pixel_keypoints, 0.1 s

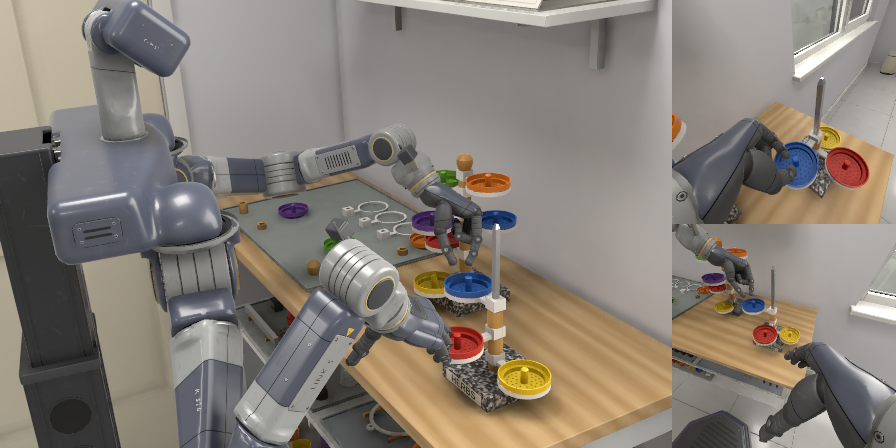R 77 171 1062, -22 67 71, 90 -14 41, 96, tips 15 -12 123, 21 106 124, 4 106 125, -13 107 122, -28 104 102. L 216 59 1347, 2 99 -10, -99 3 11, 5, tips 17 -33 124, 16 -60 126, 6 -45 63, -11 -43 56, -22 -42 51. Base. Camera 1631, -7 -93 -37

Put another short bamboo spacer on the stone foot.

R581606500t500500500 L593444520588544520605543521t499504500i499495499m500501505r501503505l500500503 B500500500
